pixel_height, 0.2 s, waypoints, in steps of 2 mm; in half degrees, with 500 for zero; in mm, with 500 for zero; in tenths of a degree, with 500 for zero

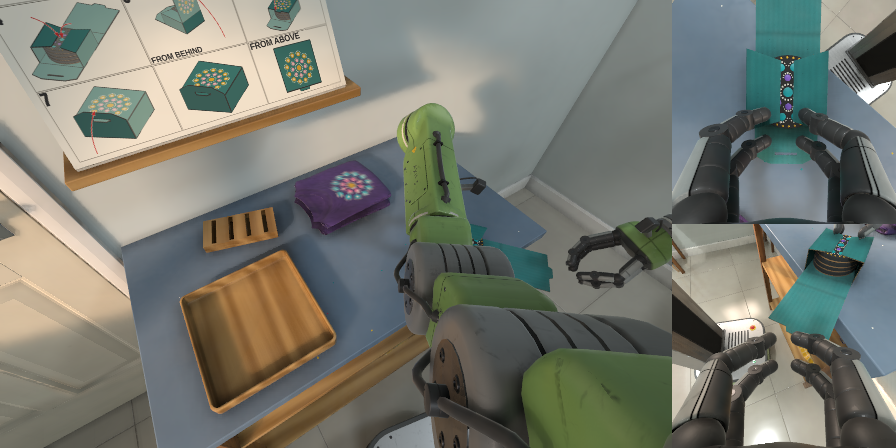R 499 575 336, -76 64 -14, -17 0 98, 15, tips 18 -15 146, 18 16 146, -18 15 147, -18 -16 146. L 228 551 430, 32 94 -12, -34 0 -94, 30, tips 19 23 147, 18 -23 146, -18 -23 147, -18 23 146. Base. Camera 1399, -2 77 63, 100 2 0

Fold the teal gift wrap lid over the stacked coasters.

R572274403500500500499i500499500m500500500r500500500 L442229424500500500502t500500500i500499501m500500500r500500500 B500500500
